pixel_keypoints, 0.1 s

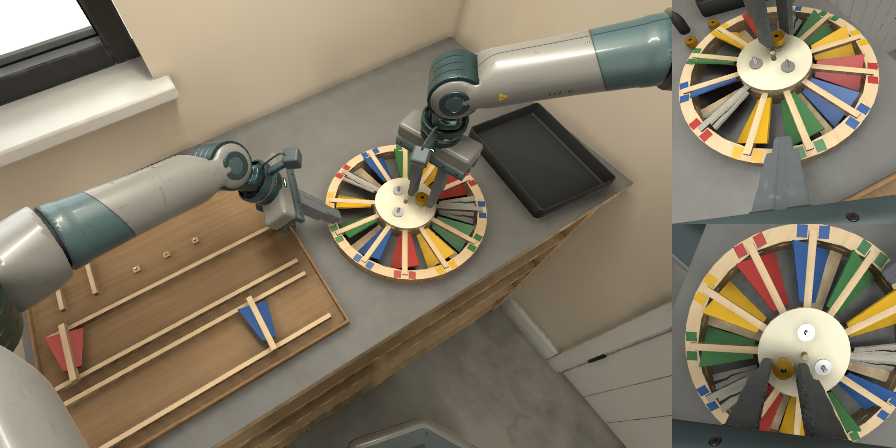R 168 -57 750, 3 51 86, -76 -55 35, 32. L -7 -16 760, 63 27 73, 23 84 -50, 0. Base. Camera 1549, -3 -51 -86

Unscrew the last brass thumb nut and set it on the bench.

R597394503592470498579440507 L453459505497495505494482505 B500500500
